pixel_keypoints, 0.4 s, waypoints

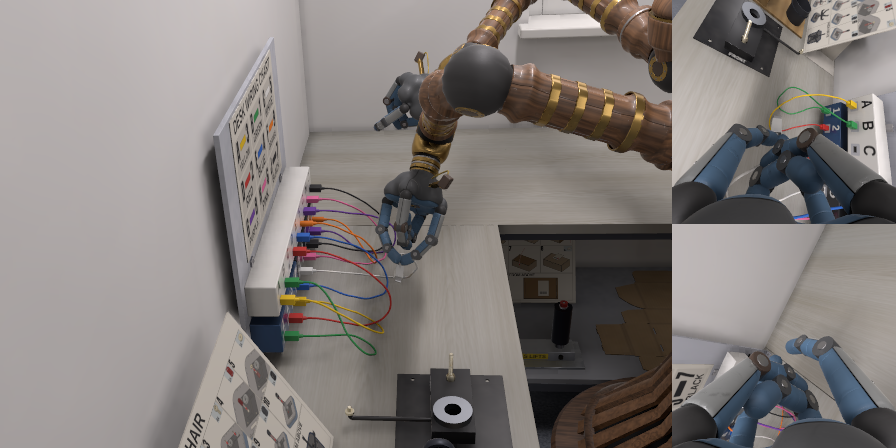R 117 -249 1900, -64 40 66, 59 80 9, 0, tips 0 27 136, 17 0 179, 0 -26 93, -17 0 178. L 124 65 1529, -29 92 -24, -34 -34 -88, 0, tips 0 -27 137, 6 -20 171, 0 26 94, -8 -13 172. Base. Camera 962, -6 -87 -49

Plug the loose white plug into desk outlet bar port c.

R580312500t500508484i500500500m500501516r500500499 L575456486546533494551538493t500493485i481503486m500499515r519502485 B500500500
